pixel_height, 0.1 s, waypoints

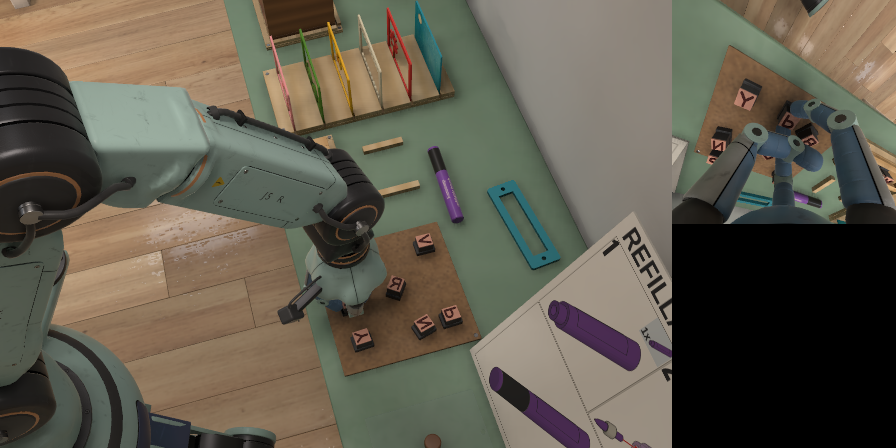R -47 932 435, 0 100 -1, -28 1 96, 26, tips 0 29 102, 15 8 147, -16 8 147. Base. Camera 963, -6 86 51, 100 7 0

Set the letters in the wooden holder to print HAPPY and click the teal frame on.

R348286061500499500486t500500500i491499496m509499496 B500500500
